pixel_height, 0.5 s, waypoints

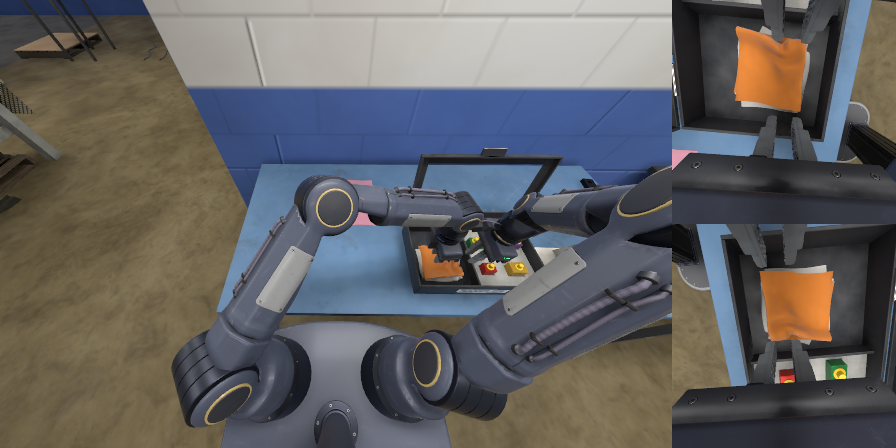R 408 605 314, -14 99 4, 1 -4 100, 18. L 304 604 315, 14 99 3, -1 4 -100, 18. Base. Head 0 54. Camera 743, 0 81 58, 100 0 0

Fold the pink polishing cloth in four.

R471254138 L436254138 B526484500 E499500
